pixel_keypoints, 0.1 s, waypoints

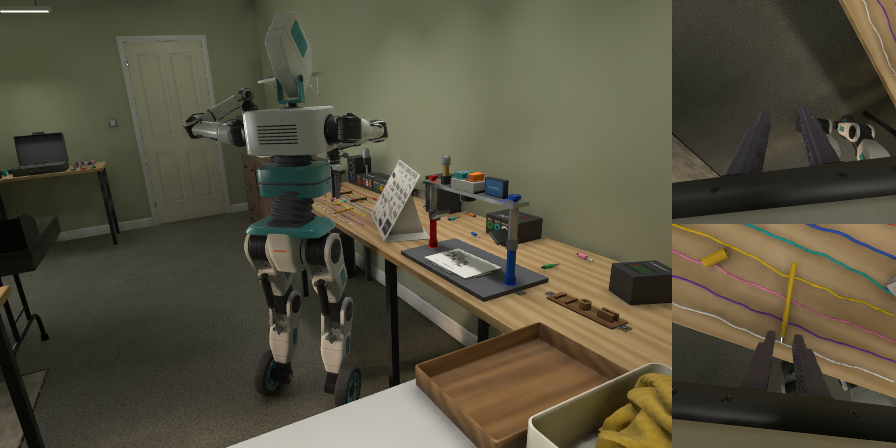R 0 -143 2170, 6 95 30, 58 21 -78, 24. L -418 -379 2143, 7 95 29, 99 -4 -10, 39. Base. Camera 576, -7 -95 -29

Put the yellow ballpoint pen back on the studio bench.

R497413496497447496502449496 B500500500
